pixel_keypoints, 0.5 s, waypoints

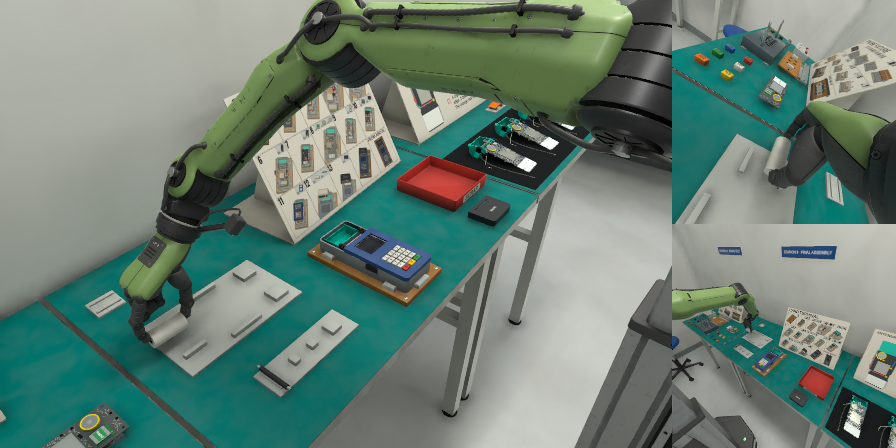R -256 148 789, 0 82 57, -68 42 -60, 34, tips 15 13 124, 15 79 125, 6 44 64, -10 42 56. Base. Camera 1443, 0 -82 -57

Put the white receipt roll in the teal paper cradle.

R293436398326541403300561412t501515498i501485498m500500500r500500500 B500500500
